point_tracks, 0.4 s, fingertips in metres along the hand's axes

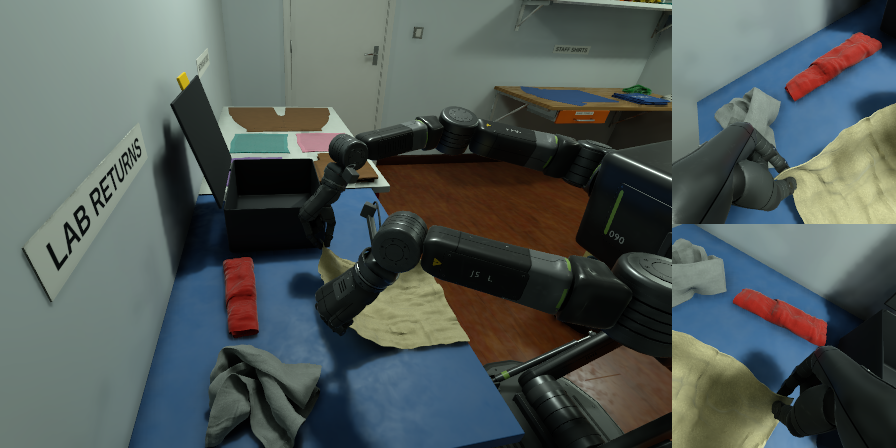R -30 46 829, 21 90 38, -97 25 -6, 0, tips 15 41 123, 16 55 124, 6 45 63, -10 43 56, -22 42 51. L 14 172 635, 14 68 72, 97 -25 5, 0, tips 16 -40 124, 17 -53 125, 7 -45 63, -10 -43 56, -22 -42 51. Base. Camera 577, 5 -84 -53
0: (310.4, 195.6, 0.783)
1: (326.5, 241.2, 0.830)
2: (318.4, 243.3, 0.829)
3 thumb: (0.015, 0.041, 0.123)
4 index: (0.016, 0.055, 0.124)
5 middle: (0.006, 0.045, 0.063)
6 ring: (-0.010, 0.043, 0.056)
7 little: (-0.022, 0.042, 0.051)
10: (333.2, 280.2, 0.548)
11: (347.7, 315.4, 0.636)
12: (337.1, 318.3, 0.635)
13 thumb: (0.016, -0.040, 0.124)
14 index: (0.017, -0.053, 0.125)
15 middle: (0.007, -0.045, 0.063)
16 ring: (-0.010, -0.043, 0.056)
17 little: (-0.022, -0.042, 0.051)
base: (0.000, 0.000, 0.000)

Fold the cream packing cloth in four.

0: (331.3, 183.5, 0.778)
1: (343.1, 231.0, 0.824)
2: (334.9, 232.7, 0.822)
3 thumb: (0.016, 0.053, 0.118)
4 index: (0.018, 0.043, 0.119)
5 middle: (0.006, 0.044, 0.063)
6 ring: (-0.011, 0.043, 0.055)
10: (364.3, 264.6, 0.541)
11: (370.2, 303.6, 0.629)
12: (359.5, 305.9, 0.627)
13 thumb: (0.017, -0.055, 0.118)
14 index: (0.019, -0.037, 0.118)
15 middle: (0.006, -0.044, 0.064)
17 little: (-0.021, -0.042, 0.051)
